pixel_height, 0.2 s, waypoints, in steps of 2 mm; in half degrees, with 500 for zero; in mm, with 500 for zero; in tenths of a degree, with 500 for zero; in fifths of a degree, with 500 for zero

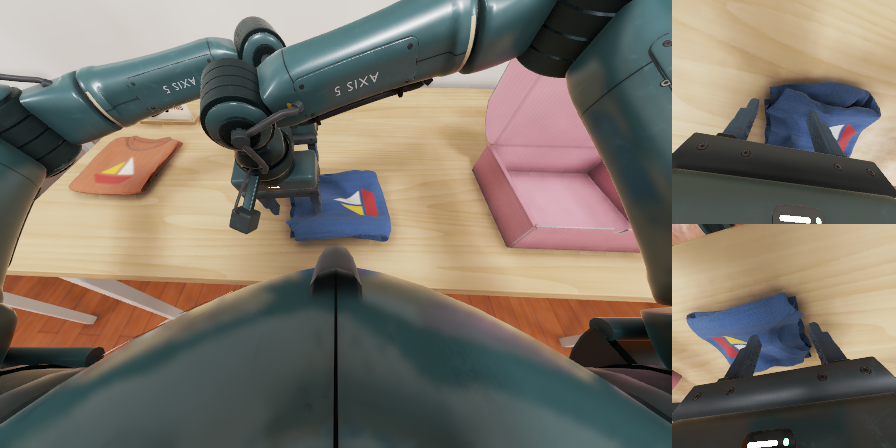R -72 312 257, 10 97 22, -100 10 1, 68. L -82 321 372, 9 99 5, 100 -9 0, 68. Base. Head 0 55. Camera 1167, 0 82 57, 100 0 0

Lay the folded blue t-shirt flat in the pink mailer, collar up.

R295206427500502500500 L296166423 B500500500 E501499
